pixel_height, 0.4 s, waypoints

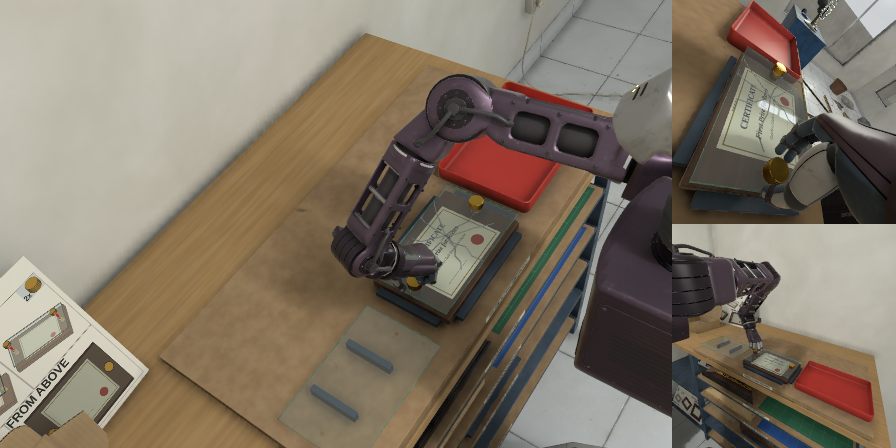R -15 1016 685, 0 100 0, 87 0 49, 34, tips 13 16 105, 20 63 105, 5 62 105, -9 34 55, -18 33 50. Base. Camera 1089, -12 77 63, 99 15 0

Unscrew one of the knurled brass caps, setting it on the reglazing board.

R413279074500607500501t500500500i500500500m500500500r500499501l501500499 B500500500
